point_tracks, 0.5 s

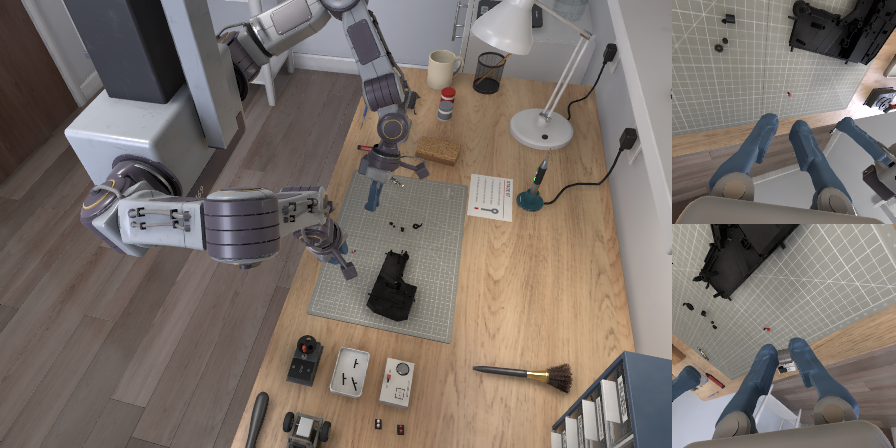R 4 61 986, 26 36 90, -63 76 -12, 10. L 81 -47 1040, -19 86 47, -35 39 -85, 12. Base. Camera 879, -4 -65 -76
0: (320.2, 232.6, 0.879)
1: (341.5, 246.7, 0.988)
2: (332.2, 258.0, 0.985)
10: (385.1, 150.7, 0.984)
11: (369.7, 204.3, 1.027)
12: (373.8, 199.2, 1.054)
base: (0.000, 0.000, 0.000)

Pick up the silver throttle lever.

0: (305.6, 271.3, 0.808)
1: (328.3, 284.1, 0.917)
2: (321.6, 292.3, 0.914)
10: (368.9, 166.9, 0.974)
11: (363.1, 219.7, 1.029)
12: (362.3, 211.6, 1.055)
